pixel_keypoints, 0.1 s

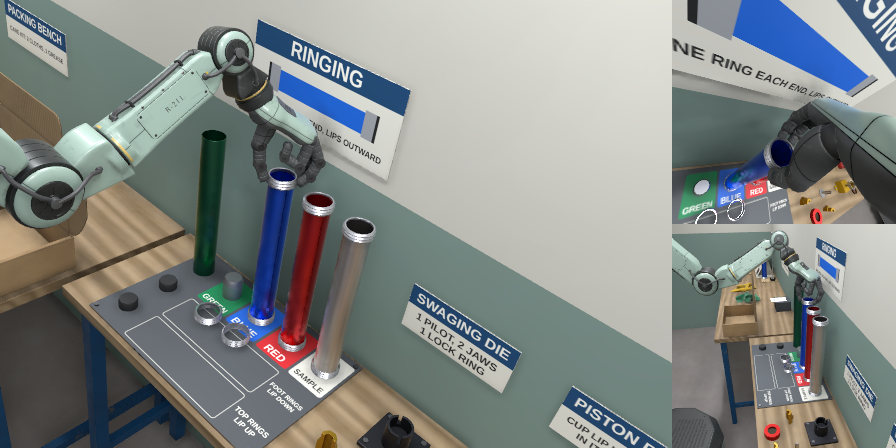R -100 -93 1121, -18 82 55, 96 1 29, 50, tips 20 22 149, 31 92 150, 8 92 150, -13 52 67. Camera 918, 18 -82 -55

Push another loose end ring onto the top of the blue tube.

R453340503431427505460429501t502529493i498484497m500485496r500500500
